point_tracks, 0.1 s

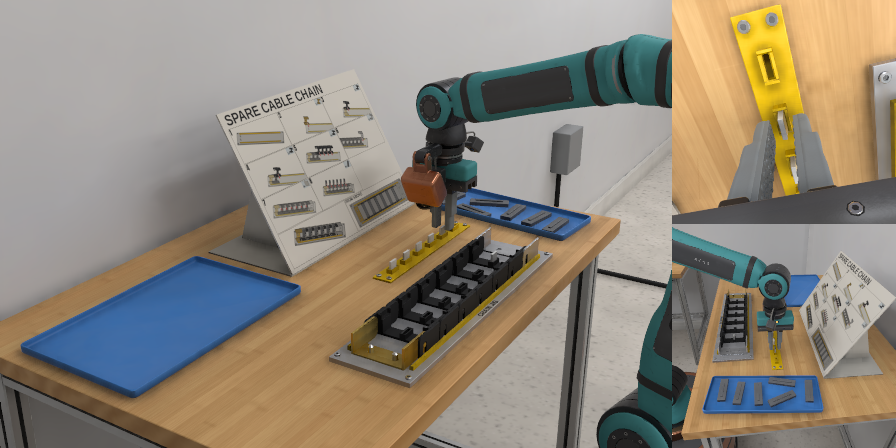R 198 -4 1670, 2 93 37, 83 19 -53, 16. Camera 1504, -2 -93 -37
0: (443.6, 158.8, 1.626)
1: (433.3, 218.8, 1.680)
2: (450.5, 222.5, 1.661)

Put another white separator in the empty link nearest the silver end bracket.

0: (443.1, 162.7, 1.630)
1: (432.8, 222.4, 1.683)
2: (449.9, 226.1, 1.664)
